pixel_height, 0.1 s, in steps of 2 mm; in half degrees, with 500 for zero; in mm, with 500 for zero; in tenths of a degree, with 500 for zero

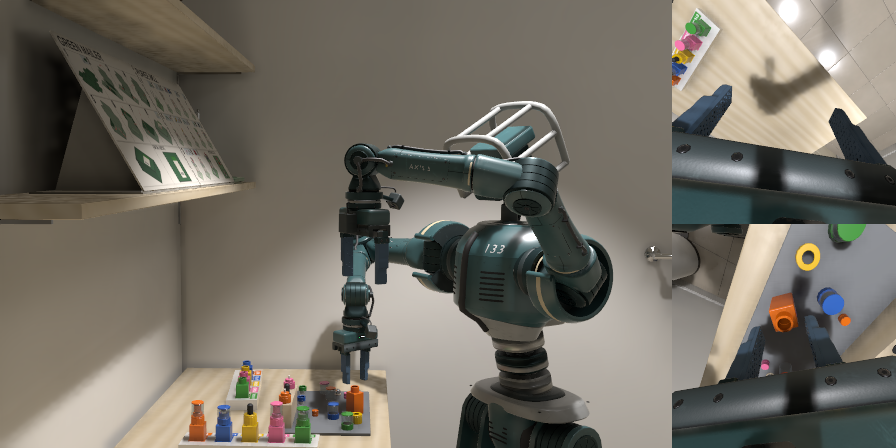R 49 523 1922, 0 100 1, -78 0 -62, 46. L 51 196 1434, 0 100 0, 48 0 -88, 110. Base. Camera 1485, 0 7 100, 100 0 0

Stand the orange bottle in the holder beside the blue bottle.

R354378478500500500500 L363273644 B500500500
